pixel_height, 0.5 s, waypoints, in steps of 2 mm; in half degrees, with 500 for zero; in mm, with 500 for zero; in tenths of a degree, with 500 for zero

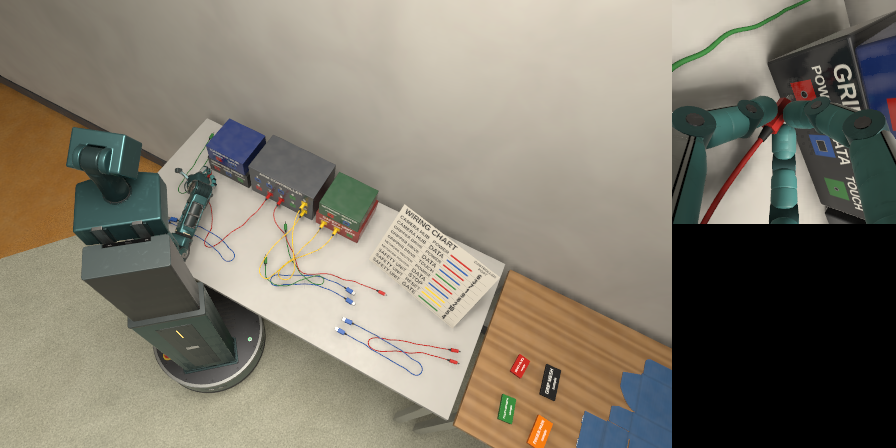R -420 1592 1056, 17 57 81, 91 -41 10, 9, tips 0 -15 152, 8 4 150, -13 7 153. Base. Camera 2449, 7 88 47, 100 -8 0

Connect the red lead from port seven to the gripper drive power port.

R208174425499527500491t500503499i500500500m504497498 B501500500
